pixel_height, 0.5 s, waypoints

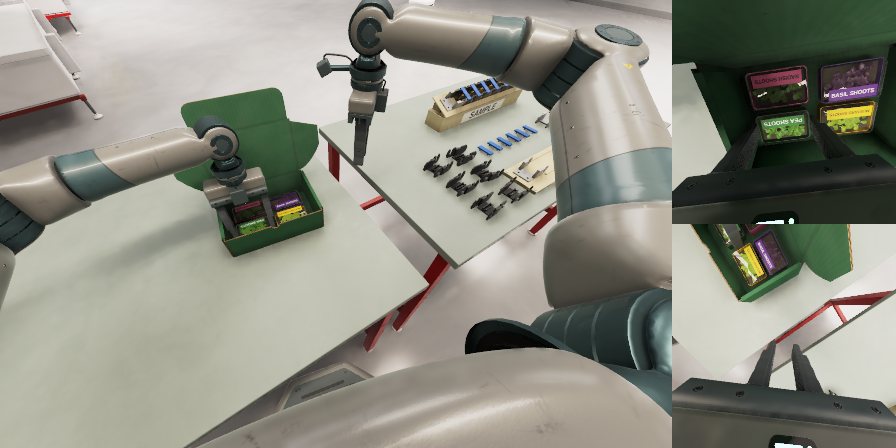R 61 378 511, 0 100 0, 23 0 97, 30. L -223 531 394, 5 99 -13, 91 1 41, 87. Base. Camera 554, 0 79 61, 100 0 0

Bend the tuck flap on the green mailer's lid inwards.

R344135216499477514496 L248214080500501500515 B500500500
